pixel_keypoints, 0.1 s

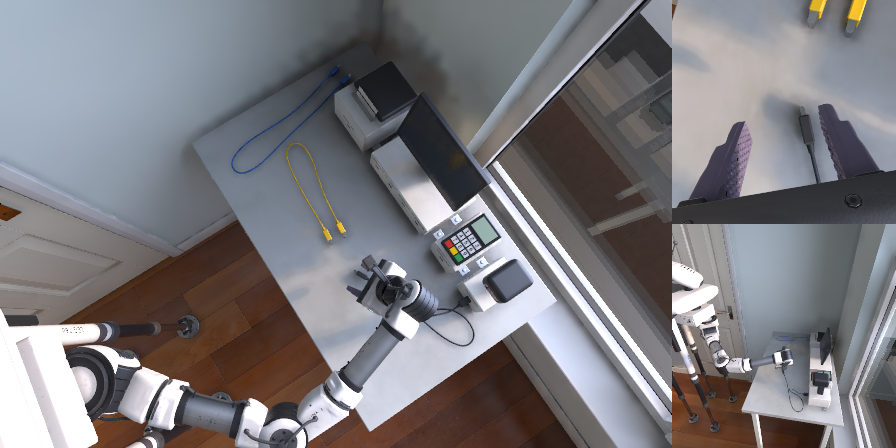R 56 129 1116, -46 -9 88, 54 -82 19, 54. Base. Camera 1182, 0 -21 -98

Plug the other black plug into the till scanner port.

R552593505519588505527568501
